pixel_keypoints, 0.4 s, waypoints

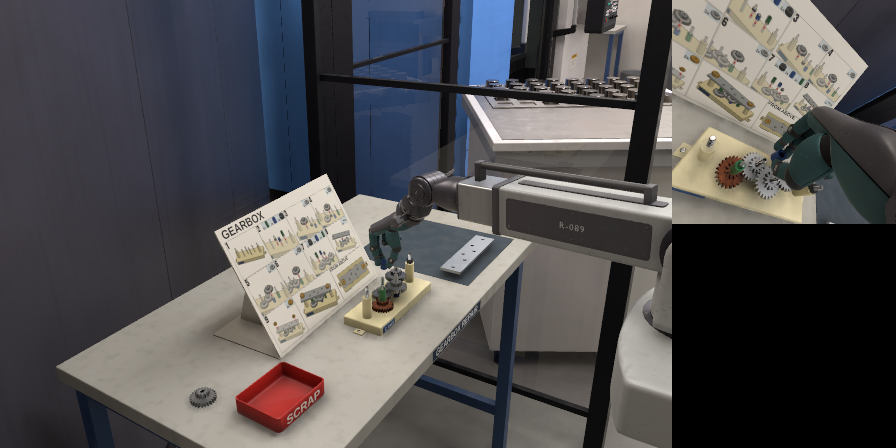R 113 87 1459, 3 92 39, -71 -25 66, 9, tips 15 35 122, 24 60 122, 6 59 122, -8 30 70, -17 31 63. Base. Camera 778, -3 -92 -39

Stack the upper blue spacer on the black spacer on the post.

R565457533568529534562525530t501506498i499497499m500498499r500500497l501500501 B500500500
